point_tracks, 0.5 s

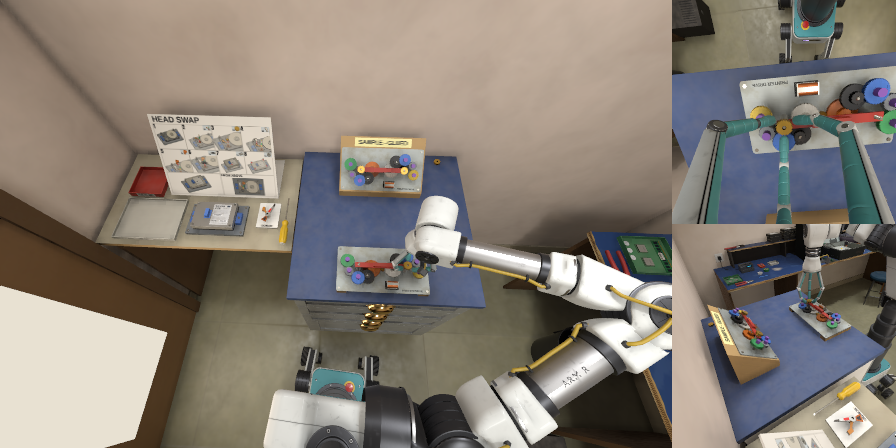R 220 126 883, 0 48 88, -79 -54 30, 30, tips 0 -21 200, 19 11 200, -18 11 199. Base. Camera 908, 0 -48 -88
0: (416.8, 248.3, 0.778)
1: (414.3, 269.0, 0.875)
2: (400.1, 259.4, 0.890)
3: (0.000, -0.021, 0.200)
4: (0.019, 0.011, 0.200)
5: (-0.018, 0.011, 0.199)
base: (0.000, 0.000, 0.000)

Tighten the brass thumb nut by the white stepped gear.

0: (416.6, 248.2, 0.777)
1: (413.7, 260.4, 0.888)
2: (400.2, 267.9, 0.877)
5: (-0.019, 0.011, 0.199)
